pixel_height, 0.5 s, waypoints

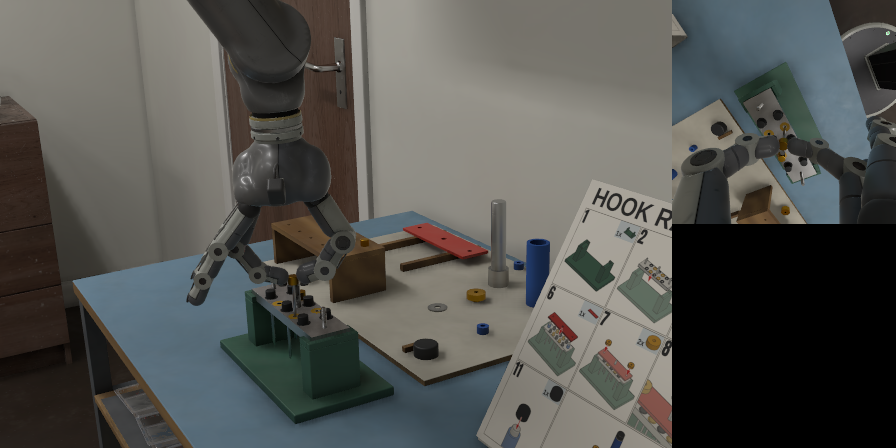R -72 409 1058, 3 100 -1, -100 3 5, 9, tips 0 -18 158, 30 110 168, 0 14 160, -30 117 164. Base. Camera 540, -2 31 95, 100 5 0

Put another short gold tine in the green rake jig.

R293297110500500500491t500501499i500500500m500498499r500499501
